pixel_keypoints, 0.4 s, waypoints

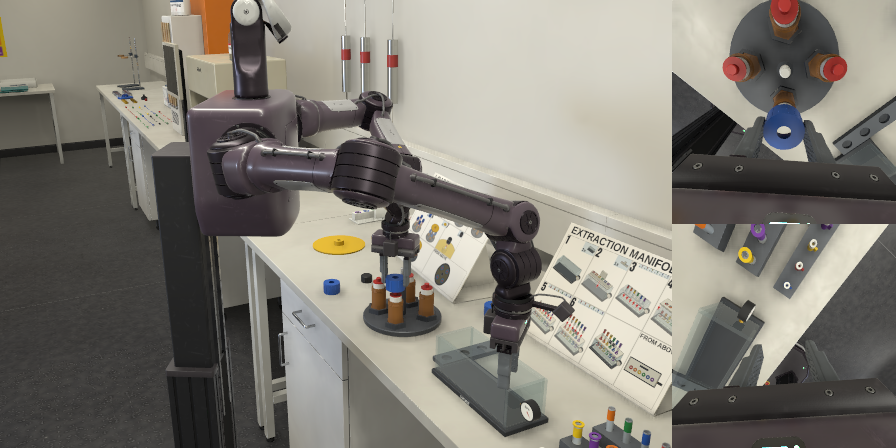R 307 267 1186, 2 95 32, -45 30 -84, 53. L 149 139 1664, 3 95 32, 90 11 -41, 46. Base. Camera 810, -2 -95 -32

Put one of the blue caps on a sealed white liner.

L559520502569589503548584501 B500500500
